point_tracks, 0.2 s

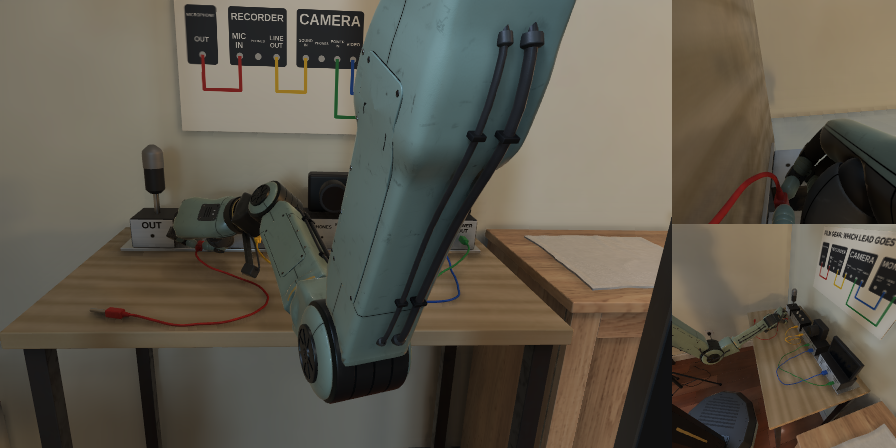R -276 42 946, -25 37 90, -95 -27 -15, 2, tips 22 40 128, 24 68 131, 8 54 76, -14 51 68. Base. Camera 1163, 3 -95 -30
0: (197.4, 221.8, 0.838)
1: (203.8, 245.0, 0.948)
2: (193.1, 242.2, 0.944)
3: (0.022, 0.040, 0.128)
4: (0.024, 0.068, 0.131)
5: (0.008, 0.054, 0.076)
6: (-0.014, 0.051, 0.068)
base: (0.000, 0.000, 0.000)

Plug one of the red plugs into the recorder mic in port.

0: (197.6, 221.9, 0.838)
1: (203.6, 245.1, 0.947)
2: (193.7, 242.5, 0.944)
3: (0.024, 0.056, 0.120)
4: (0.028, 0.052, 0.121)
